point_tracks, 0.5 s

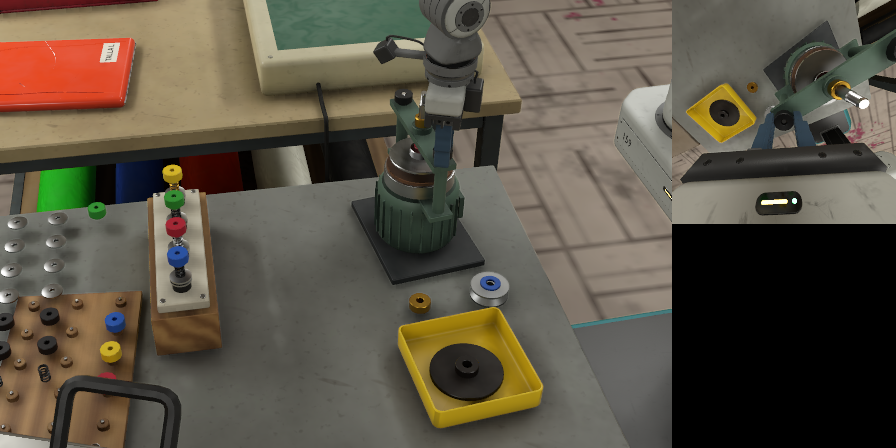R 149 -101 1379, 1 77 64, 21 -62 75, 26. Base. Camera 1020, 0 -77 -64
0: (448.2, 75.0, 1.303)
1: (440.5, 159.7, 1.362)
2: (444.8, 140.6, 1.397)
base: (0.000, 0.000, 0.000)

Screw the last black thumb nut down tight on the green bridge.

0: (447.2, 75.1, 1.303)
1: (434.3, 151.1, 1.378)
2: (448.5, 149.5, 1.381)
